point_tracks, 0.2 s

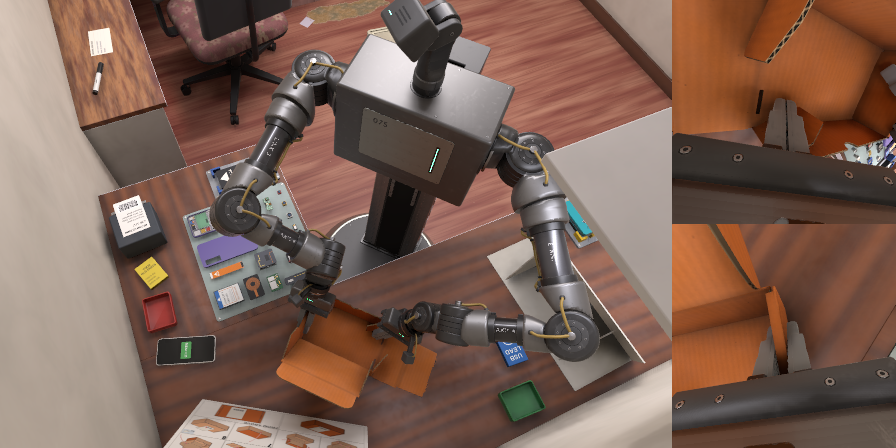R -87 273 1343, -27 85 45, -91 -38 16, 9. L 112 293 1349, -54 35 77, -78 -55 -30, 0. Base. Camera 1352, 3 -46 -89
0: (313.6, 290.2, 1.288)
1: (307.1, 328.2, 1.340)
2: (297.2, 323.7, 1.345)
10: (406.3, 324.4, 1.257)
11: (374.2, 331.3, 1.346)
12: (379.8, 334.9, 1.352)
base: (0.000, 0.000, 0.000)

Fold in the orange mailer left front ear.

0: (313.7, 290.5, 1.293)
1: (305.3, 328.1, 1.344)
2: (298.5, 324.9, 1.347)
10: (414.5, 332.6, 1.247)
11: (381.3, 338.6, 1.336)
12: (388.4, 343.2, 1.343)
base: (0.000, 0.000, -0.001)
